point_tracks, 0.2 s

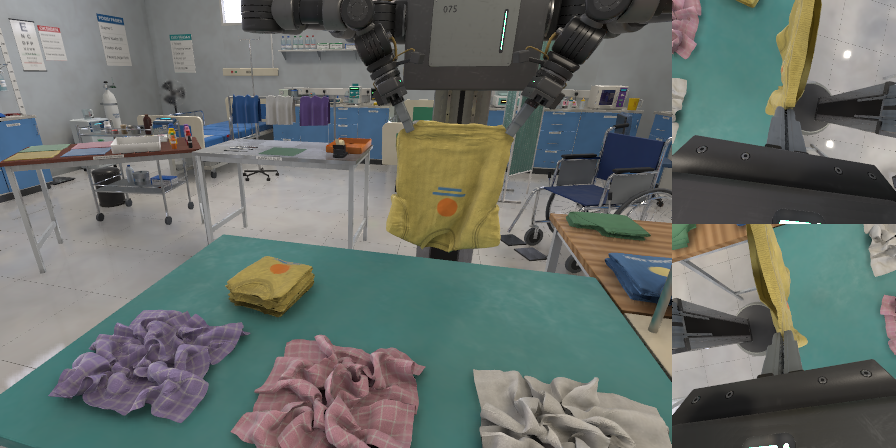R 180 -240 925, 45 87 21, -27 36 -90, 3. L 407 -217 867, -45 77 45, 27 -36 89, 2. Base. Camera 1277, 0 -93 -37
0: (387.6, 79.7, 0.899)
1: (408.5, 125.2, 0.935)
2: (407.6, 126.4, 0.914)
10: (547.3, 80.2, 0.813)
11: (510.2, 128.5, 0.876)
12: (511.6, 129.8, 0.857)
base: (0.000, 0.000, 0.000)

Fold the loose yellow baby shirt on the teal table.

0: (387.5, 79.7, 0.899)
1: (408.3, 125.3, 0.934)
2: (407.6, 126.3, 0.916)
10: (547.4, 80.1, 0.813)
11: (510.4, 128.5, 0.875)
12: (511.7, 129.7, 0.857)
base: (0.000, 0.000, -0.001)
